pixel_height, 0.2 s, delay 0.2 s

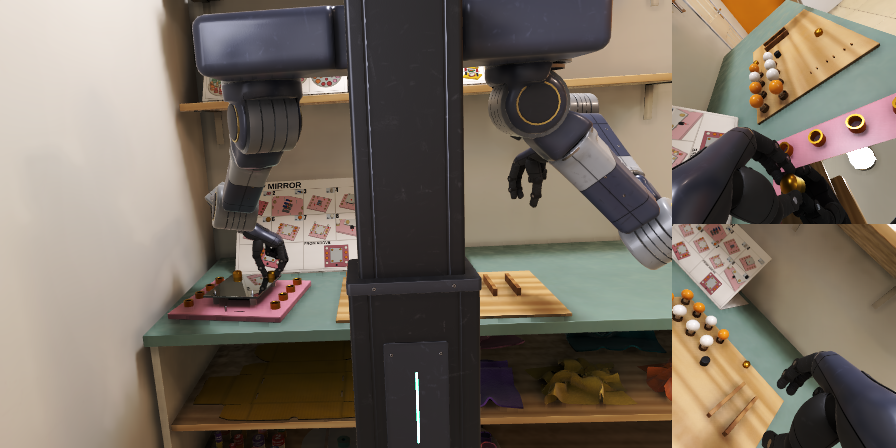R 419 206 1177, -3 99 14, -21 -14 97, 50, tips 15 14 124, 24 79 126, 6 79 125, -10 41 66, -22 39 60. L -201 402 1365, 0 100 0, -100 0 -7, 16, tips 18 -31 124, 24 -63 125, 5 -60 125, -10 -43 56, -22 -42 51. Base. Camera 460, -1 20 98, 100 6 0

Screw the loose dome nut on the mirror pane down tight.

R524196254500500500499t500500500i501500500r500500500l500500500 L271270058500452500508t499501500i500497500m501497500r500501505l501502504
